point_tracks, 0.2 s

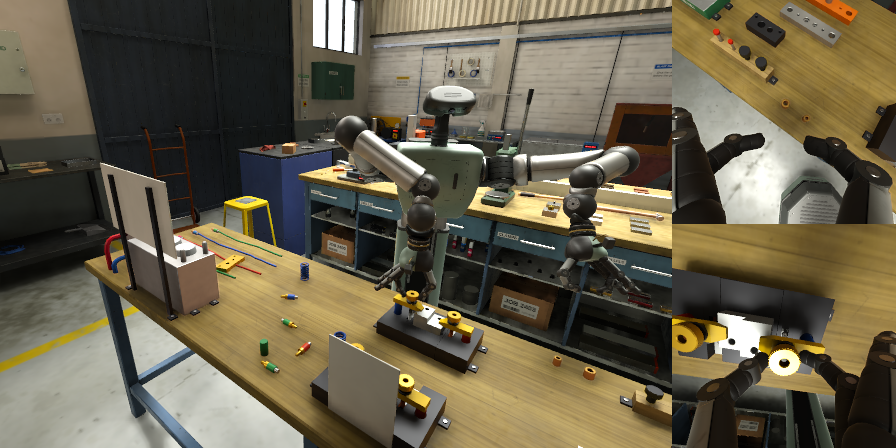R 220 201 994, -2 94 34, -92 -15 35, 33, tips 0 -26 145, 23 99 132, 0 25 147, -23 103 129. L 654 178 892, -6 97 -24, -100 -5 7, 39, tips 0 30 129, 23 -101 131, 0 -28 131, -23 -103 129. Base. Camera 655, 2 -94 -35
0: (416.0, 254.9, 0.953)
1: (421.0, 294.9, 0.984)
2: (402.6, 290.8, 1.003)
3: (0.000, -0.026, 0.145)
4: (0.023, 0.099, 0.132)
5: (0.000, 0.025, 0.147)
6: (-0.023, 0.103, 0.129)
10: (583.0, 246.2, 0.921)
11: (576.2, 291.2, 0.894)
12: (600.3, 292.6, 0.890)
13: (0.000, 0.030, 0.129)
14: (0.023, -0.101, 0.131)
15: (0.000, -0.028, 0.131)
16: (-0.023, -0.103, 0.129)
base: (0.000, 0.000, 0.000)

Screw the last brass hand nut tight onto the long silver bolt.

0: (415.8, 254.7, 0.953)
1: (417.0, 294.8, 0.984)
2: (406.1, 290.6, 1.004)
3: (0.000, -0.010, 0.140)
4: (0.023, 0.097, 0.135)
5: (0.000, 0.001, 0.138)
6: (-0.023, 0.097, 0.134)
10: (583.0, 246.1, 0.921)
11: (576.1, 291.2, 0.894)
12: (600.3, 292.6, 0.890)
14: (0.023, -0.103, 0.128)
15: (0.000, -0.027, 0.131)
